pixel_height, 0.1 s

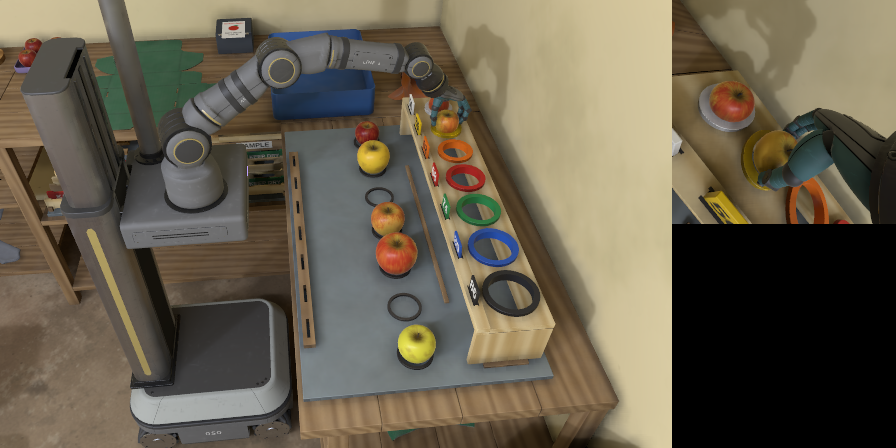R 278 876 1261, 0 100 0, 96 0 27, 53, tips 13 5 105, 17 71 105, 3 71 105. Base. Camera 1028, 0 70 71, 100 0 0

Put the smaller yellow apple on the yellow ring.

R446121146500500500486t501500500i501500500m500499500 B500500500
